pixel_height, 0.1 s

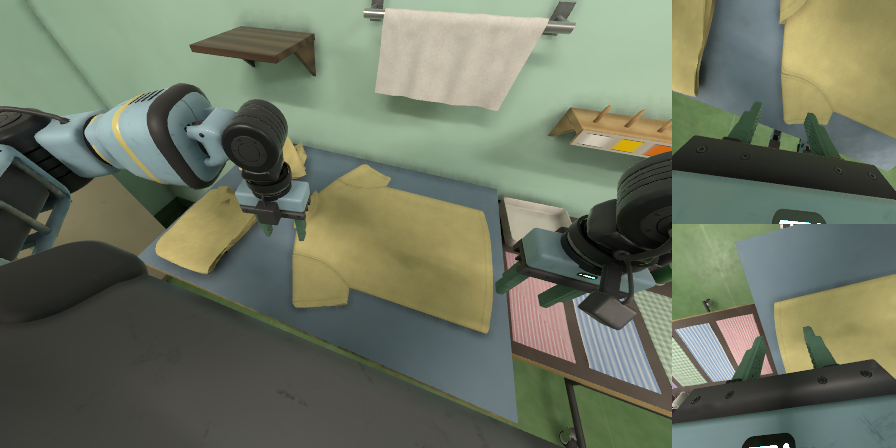R 302 350 138, 0 100 0, -94 0 34, 53. L -104 367 271, -1 100 -1, 99 0 -16, 60. Base. Head 20 52. Camera 515, 0 78 62, 100 0 0

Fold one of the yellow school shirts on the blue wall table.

R511298140501500500497 L292249128499493499490 B500500500 E500499
